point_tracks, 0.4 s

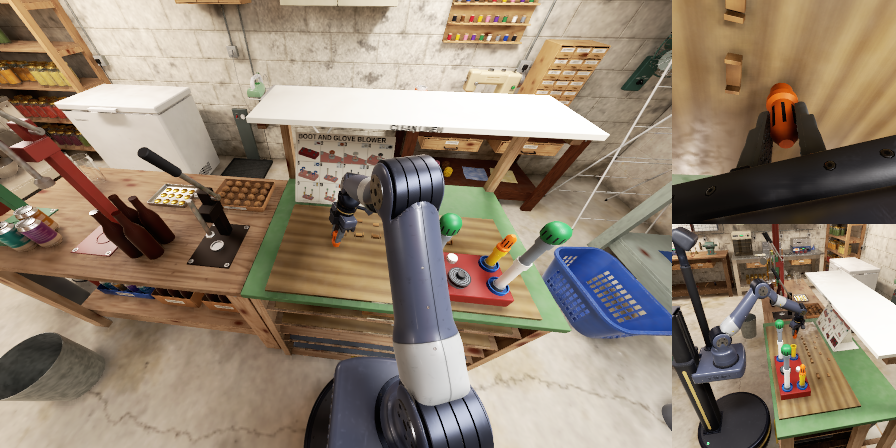R 1 45 833, -24 73 64, 40 67 -63, 25. Base. Camera 703, 0 -68 -73
0: (343.9, 210.2, 0.757)
1: (333.0, 231.1, 0.847)
2: (337.8, 239.7, 0.819)
base: (0.000, 0.000, 0.000)

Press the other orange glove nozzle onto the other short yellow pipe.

0: (353.5, 198.5, 0.712)
1: (342.4, 225.0, 0.791)
2: (345.2, 228.8, 0.779)
